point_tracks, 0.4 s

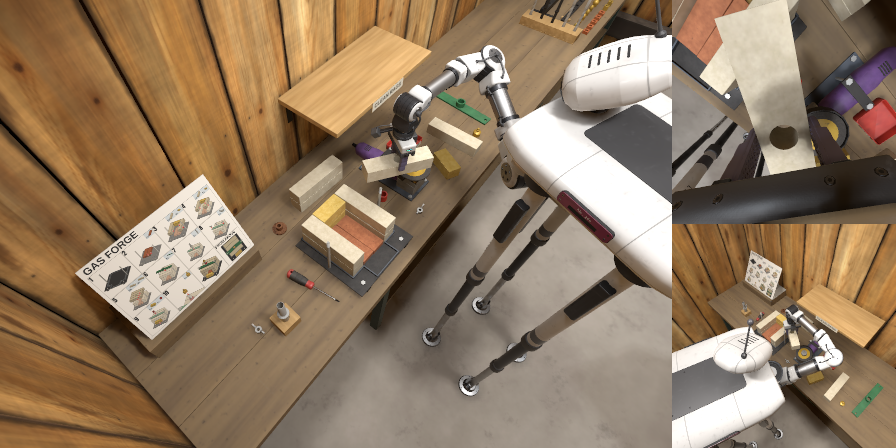R 204 -210 1301, 1 53 85, -29 -81 51, 56. Base. Camera 1252, -1 -53 -85
0: (401.8, 132.8, 1.199)
1: (401.3, 167.8, 1.281)
2: (392.7, 151.1, 1.320)
base: (0.000, 0.000, 0.000)

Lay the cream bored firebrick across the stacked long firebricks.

0: (381.7, 150.8, 1.157)
1: (383.5, 183.5, 1.244)
2: (373.1, 169.7, 1.274)
